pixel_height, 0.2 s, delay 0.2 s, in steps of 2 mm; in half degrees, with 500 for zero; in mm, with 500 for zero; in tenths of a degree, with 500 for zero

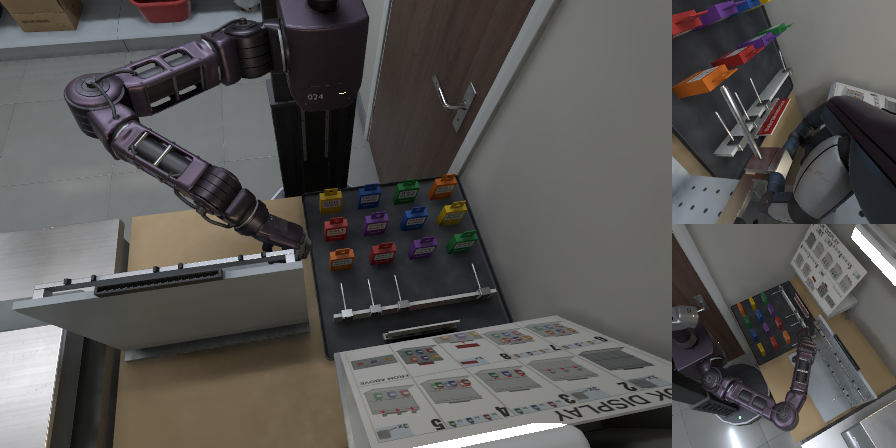R -61 680 270, 9 88 -47, 99 -1 17, 11, tips 15 22 91, 15 54 92, 5 37 53, -9 36 47, -18 35 42. Base. Camera 1768, 3 89 46, 100 -4 0

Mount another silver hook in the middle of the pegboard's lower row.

R234272543501500501489t501512495i503488494m500500501r500500500l501499501 B500500500
